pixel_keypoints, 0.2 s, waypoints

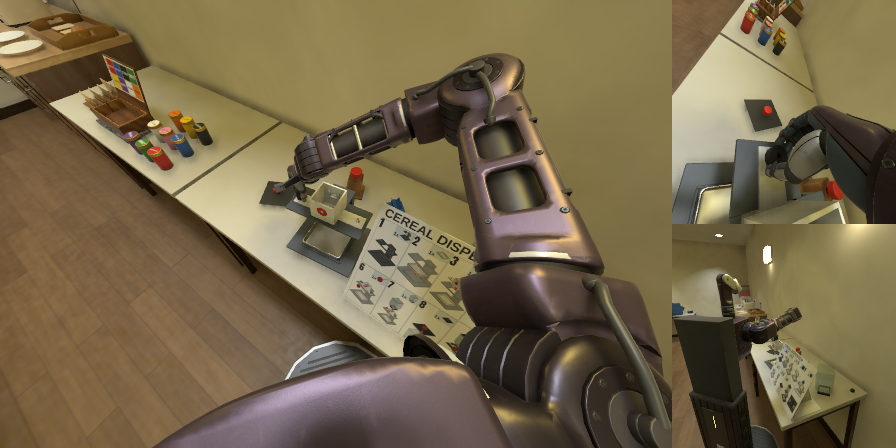R -98 -86 612, 0 57 82, -48 -72 50, 21, tips 12 16 105, 19 50 103, 4 49 103, -9 36 47, -18 35 42. Base. Camera 636, 0 -56 -83

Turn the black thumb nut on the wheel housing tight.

R455393504464451511461442498t503534487i500495499m500497498r500501500l501498501 B500500500
